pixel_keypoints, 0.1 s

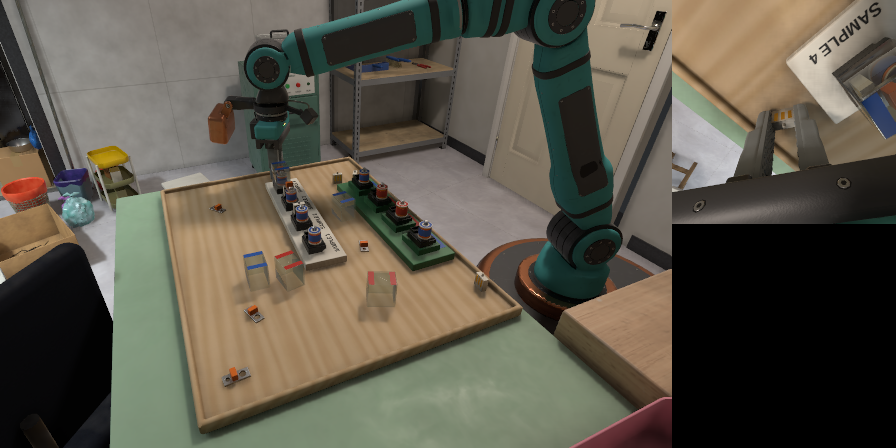R -130 -117 913, 0 84 54, -11 53 -84, 19. Camera 1263, 0 -84 -54

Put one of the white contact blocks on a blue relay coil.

R435325486441403484438412490
